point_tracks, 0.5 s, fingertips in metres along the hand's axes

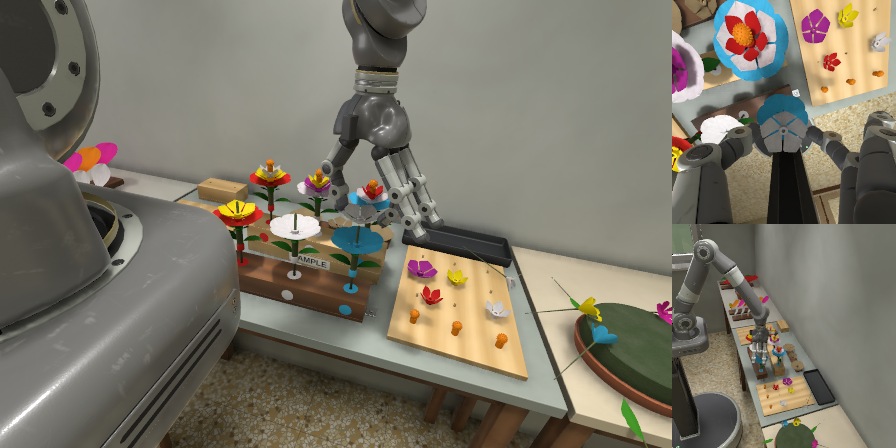R 44 -29 534, -6 88 47, 79 33 -51, 61, tips 0 -43 176, 30 114 166, 0 41 178, -30 116 165. Base. Camera 451, 8 -87 -49
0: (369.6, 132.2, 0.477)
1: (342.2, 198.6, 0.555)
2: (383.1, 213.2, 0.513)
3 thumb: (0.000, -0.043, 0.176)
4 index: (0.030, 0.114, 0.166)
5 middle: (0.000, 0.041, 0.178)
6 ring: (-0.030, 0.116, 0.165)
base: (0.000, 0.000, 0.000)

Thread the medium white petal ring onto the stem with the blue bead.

0: (366.3, 147.7, 0.489)
1: (343.7, 212.2, 0.562)
2: (376.5, 224.4, 0.528)
3 thumb: (0.000, -0.042, 0.176)
4 index: (0.030, 0.119, 0.161)
5 middle: (0.000, 0.038, 0.178)
6 ring: (-0.030, 0.119, 0.161)
